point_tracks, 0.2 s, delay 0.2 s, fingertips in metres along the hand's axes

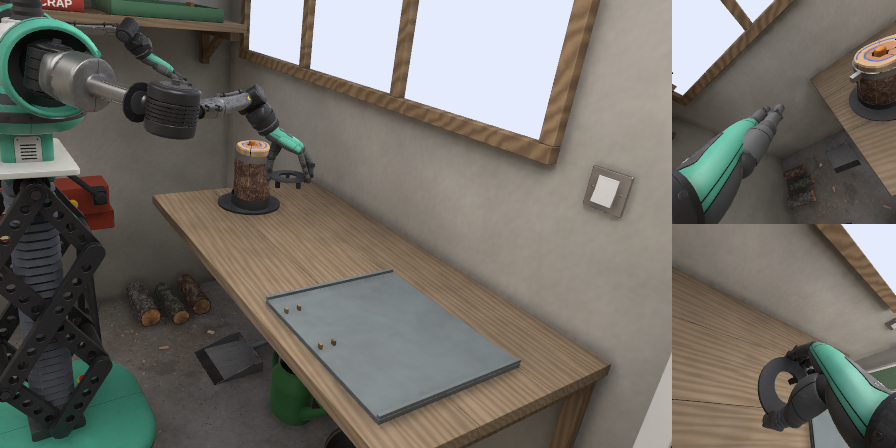R -127 -125 1417, -9 92 38, 97 -1 26, 82, tips 15 -1 125, 21 97 125, 4 95 125, -12 97 121, -27 92 108. L -562 -418 1768, -11 92 38, -76 17 -63, 30, tips 55 -104 74, 27 -143 97, 4 -154 102, -18 -145 97, -40 -123 85. Base. Camera 643, 11 -92 -38
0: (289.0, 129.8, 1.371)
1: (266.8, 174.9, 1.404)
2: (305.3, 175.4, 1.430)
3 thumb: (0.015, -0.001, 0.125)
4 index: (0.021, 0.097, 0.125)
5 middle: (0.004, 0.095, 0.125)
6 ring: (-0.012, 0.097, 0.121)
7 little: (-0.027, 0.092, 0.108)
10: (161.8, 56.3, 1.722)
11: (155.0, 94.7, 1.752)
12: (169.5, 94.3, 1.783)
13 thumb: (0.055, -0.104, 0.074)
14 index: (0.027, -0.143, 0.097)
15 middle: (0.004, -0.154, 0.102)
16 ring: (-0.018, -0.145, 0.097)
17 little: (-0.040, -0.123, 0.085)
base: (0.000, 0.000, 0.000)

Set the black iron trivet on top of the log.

0: (277.7, 105.7, 1.437)
1: (259.5, 149.5, 1.471)
2: (291.0, 150.1, 1.494)
3 thumb: (0.015, 0.023, 0.125)
4 index: (0.021, 0.086, 0.127)
5 middle: (0.004, 0.089, 0.125)
6 ring: (-0.011, 0.092, 0.122)
7 little: (-0.027, 0.094, 0.108)
10: (161.7, 56.3, 1.722)
11: (154.9, 94.7, 1.752)
12: (169.4, 94.3, 1.783)
14 index: (0.026, -0.143, 0.097)
15 middle: (0.004, -0.153, 0.102)
16 ring: (-0.018, -0.144, 0.097)
17 little: (-0.040, -0.122, 0.085)
